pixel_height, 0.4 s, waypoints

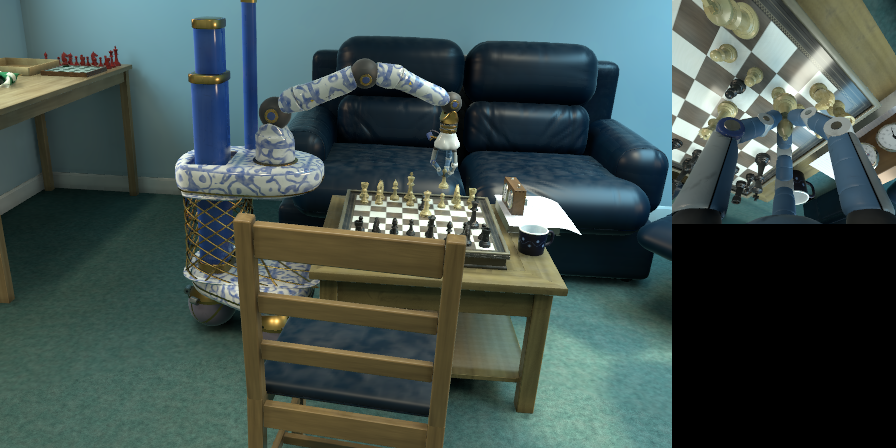R 410 661 2224, 0 100 0, 100 0 10, 10, tips 0 -11 146, 12 7 146, -12 8 146. Base. Camera 839, 1 36 93, 100 -3 0

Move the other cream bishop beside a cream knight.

R442180132500504500490t500507496i491494495m509494495 B500500500
